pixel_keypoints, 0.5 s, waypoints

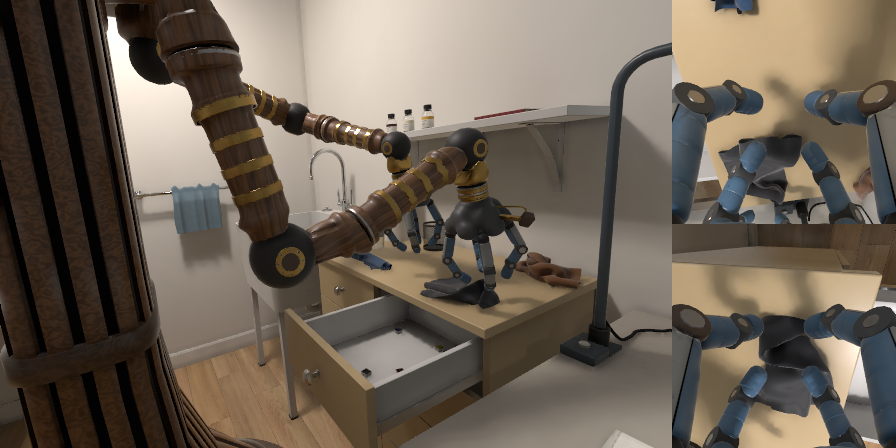R 333 111 752, 27 92 29, -94 18 30, 60, tips 0 -39 179, 39 0 179, 0 40 179, -39 0 178. L 235 55 982, 24 96 16, 27 -22 94, 60, tips 0 39 179, 40 0 179, 0 -40 179, -40 0 179. Base. Camera 494, -7 -98 -18

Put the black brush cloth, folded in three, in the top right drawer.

R642496498667568497631573495t500502500i498500500m500498500r502500500 L571467500580520504579534496t500500500i499500500m500500500r500500500
